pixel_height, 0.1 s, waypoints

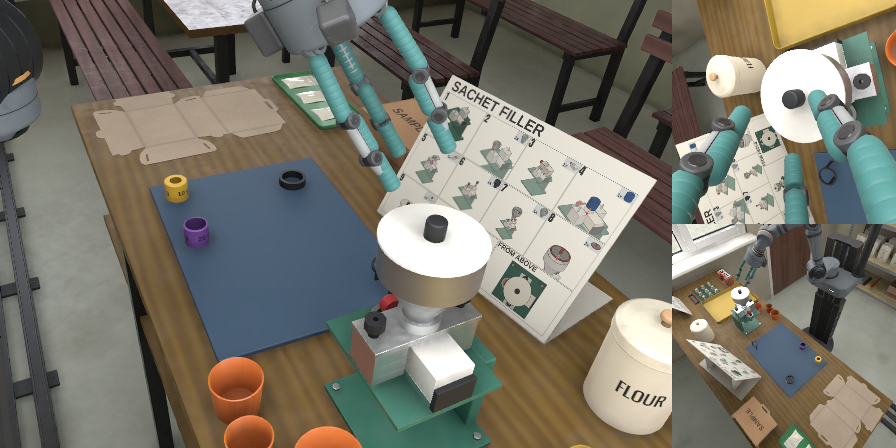R 90 299 515, 54 84 -10, -56 27 -78, 58. Base. Camera 710, 4 60 80, 100 -7 0

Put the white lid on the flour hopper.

R406148415501500500500 B500500500
